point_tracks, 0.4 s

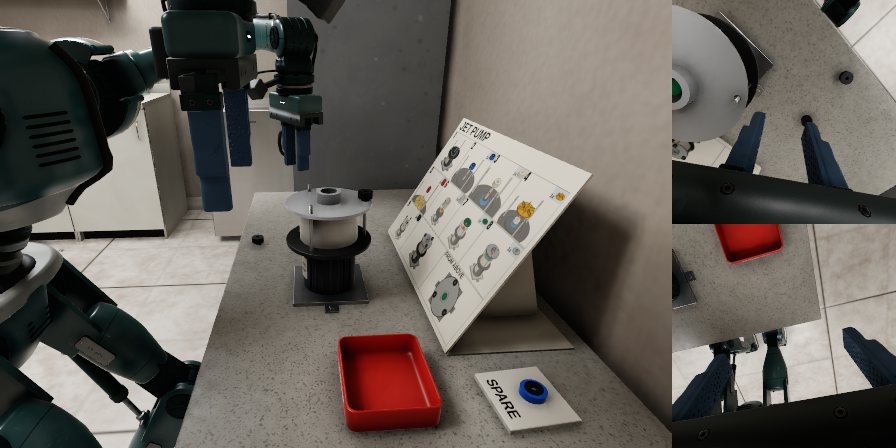R -91 -46 356, 0 91 41, 7 41 -91, 110. L -73 -117 762, -1 92 39, -58 -33 75, 37. Base. Camera 404, 0 -92 -40
0: (213.2, 15.5, 0.308)
1: (240.4, 151.7, 0.416)
2: (214.6, 196.2, 0.297)
10: (293.6, 92.6, 0.715)
11: (287.9, 156.9, 0.784)
12: (303.6, 163.5, 0.741)
base: (0.000, 0.000, 0.000)

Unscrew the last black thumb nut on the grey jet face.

0: (213.5, 15.8, 0.308)
1: (240.5, 151.8, 0.416)
2: (214.7, 196.4, 0.297)
10: (340.5, 95.7, 0.657)
11: (339.7, 164.0, 0.731)
12: (340.8, 173.2, 0.678)
